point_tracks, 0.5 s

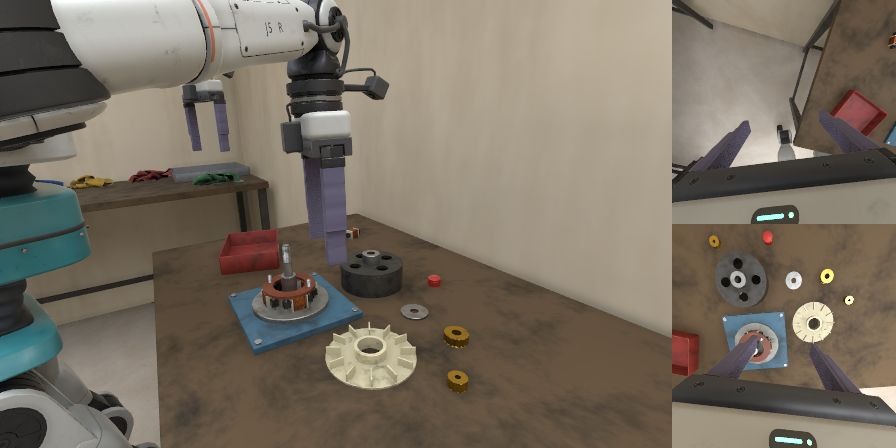R -14 23 468, 6 96 28, 26 26 -93, 98. L -348 -214 947, 5 96 29, 78 15 -61, 128. Base. Camera 292, -5 -96 -29
0: (318.8, 150.6, 0.434)
1: (315.9, 228.1, 0.523)
2: (336.3, 254.7, 0.413)
10: (202.2, 99.8, 0.912)
11: (224.7, 146.0, 0.902)
12: (195.0, 145.6, 0.992)
base: (0.000, 0.000, 0.000)

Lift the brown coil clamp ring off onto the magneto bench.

0: (277.1, 158.5, 0.490)
1: (299.5, 226.4, 0.578)
2: (266.5, 251.7, 0.471)
